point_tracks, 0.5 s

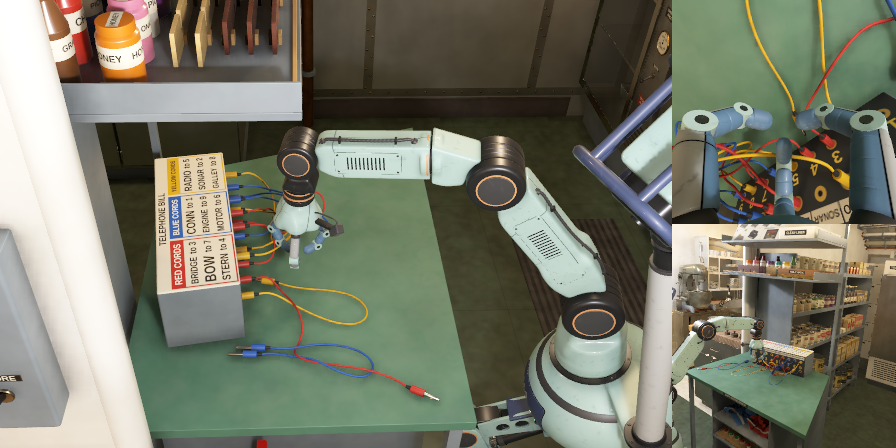R -78 63 1492, -5 76 65, -90 25 -36, 27, tips 0 -22 133, 18 11 133, -19 11 133. Base. Camera 1112, 2 -76 -65
0: (297.3, 208.5, 1.413)
1: (306.9, 251.3, 1.500)
2: (285.4, 257.5, 1.483)
3: (0.000, -0.022, 0.133)
4: (0.018, 0.011, 0.133)
5: (-0.019, 0.011, 0.133)
base: (0.000, 0.000, 0.000)

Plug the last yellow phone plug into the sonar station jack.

0: (298.0, 232.5, 1.448)
1: (302.2, 274.8, 1.530)
2: (291.0, 277.8, 1.522)
3: (0.000, -0.012, 0.129)
4: (0.005, 0.004, 0.127)
5: (-0.006, 0.003, 0.127)
